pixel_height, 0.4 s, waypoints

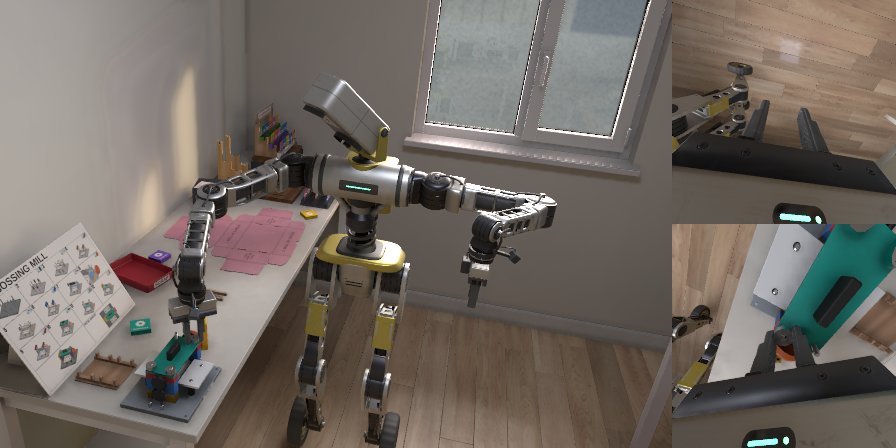R -310 963 1247, -1 100 1, -88 0 -48, 23. L 413 843 1317, -1 100 0, -24 0 -97, 40. Base. Camera 1072, 3 44 90, 100 -6 0

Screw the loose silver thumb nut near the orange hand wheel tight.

R193337109499596500490 L471297229500500500500 B500500500
